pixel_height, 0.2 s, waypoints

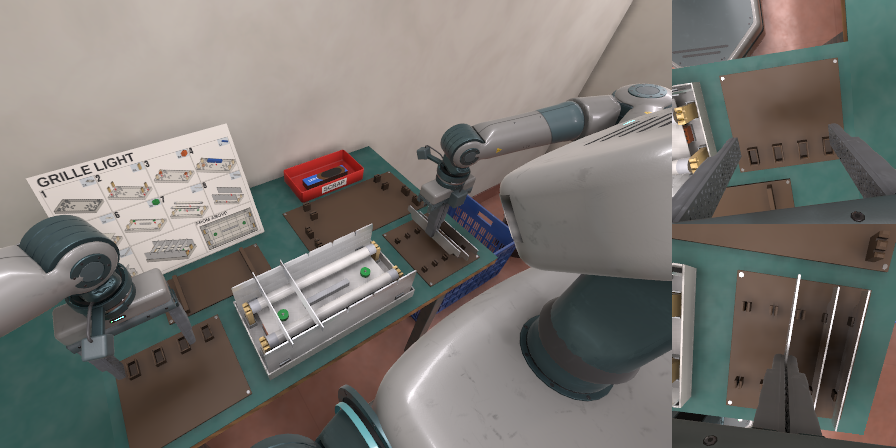R 272 661 598, 0 100 0, 85 0 53, 1. L -277 568 232, 0 100 0, -85 0 -53, 100. Base. Camera 734, 2 73 68, 100 -3 0

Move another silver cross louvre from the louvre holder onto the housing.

R409230121500501500499 L154351165500500500500 B500501500
